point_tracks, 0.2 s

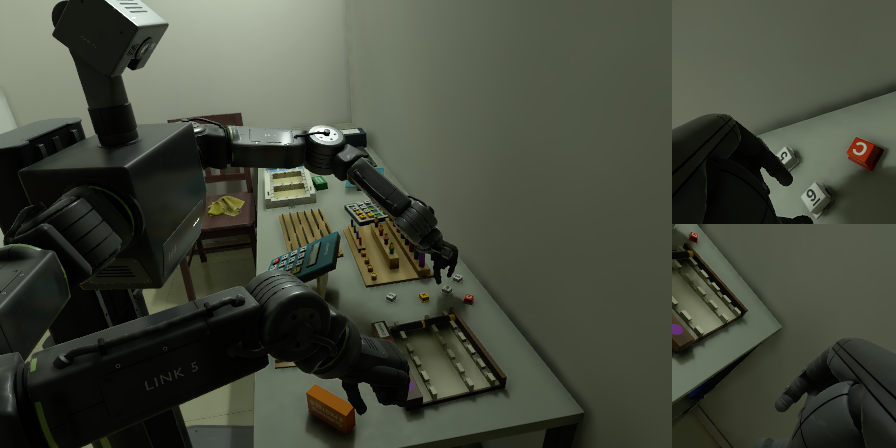R 48 214 520, 6 89 45, 93 -22 30, 14, tips 13 21 105, 13 58 106, 6 36 62, -8 33 55, -18 33 50. L 257 125 1020, 6 89 45, -75 33 -57, 15, tips 12 -20 104, 13 -59 106, 6 -36 62, -8 -34 55, -18 -32 50. Base. Camera 640, -7 -89 -45
0: (372.2, 321.4, 0.466)
1: (362.1, 403.9, 0.515)
2: (387.1, 394.4, 0.525)
3: (0.013, 0.021, 0.105)
4: (0.013, 0.058, 0.106)
5: (0.006, 0.036, 0.062)
6: (-0.008, 0.033, 0.055)
7: (-0.018, 0.033, 0.050)
10: (446.3, 231.2, 0.966)
11: (438.6, 278.7, 1.010)
12: (447.7, 272.7, 1.030)
13: (0.012, -0.020, 0.104)
14: (0.013, -0.059, 0.106)
15: (0.006, -0.036, 0.062)
16: (-0.008, -0.034, 0.055)
17: (-0.018, -0.032, 0.050)
base: (0.000, 0.000, 0.000)

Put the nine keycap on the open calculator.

0: (372.1, 321.3, 0.466)
1: (362.1, 403.8, 0.515)
2: (386.8, 394.4, 0.525)
4: (0.012, 0.058, 0.105)
6: (-0.008, 0.034, 0.055)
10: (448.2, 236.2, 0.966)
11: (441.8, 283.8, 1.009)
12: (449.3, 277.0, 1.031)
15: (0.006, -0.037, 0.062)
16: (-0.008, -0.034, 0.054)
